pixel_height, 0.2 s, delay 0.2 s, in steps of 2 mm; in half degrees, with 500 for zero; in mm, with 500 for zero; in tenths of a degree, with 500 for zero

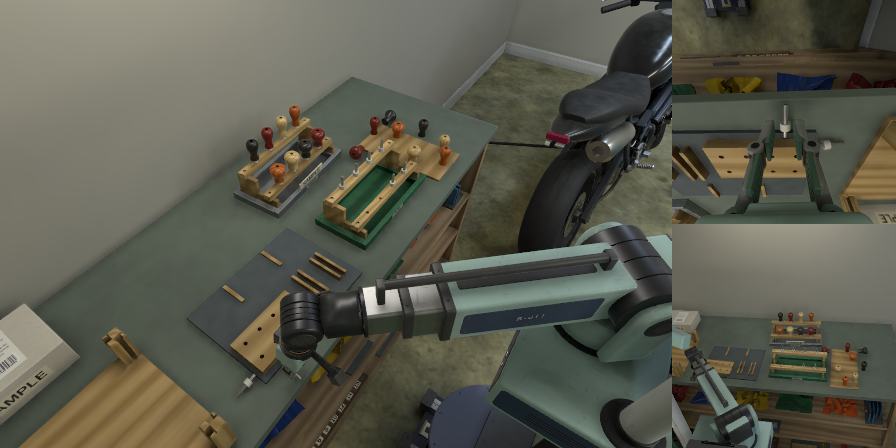R -90 822 358, -13 99 9, -57 0 -82, 24. Base. Camera 1732, -1 74 68, 100 1 0

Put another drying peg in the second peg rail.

R294367450500505500500 B500500500
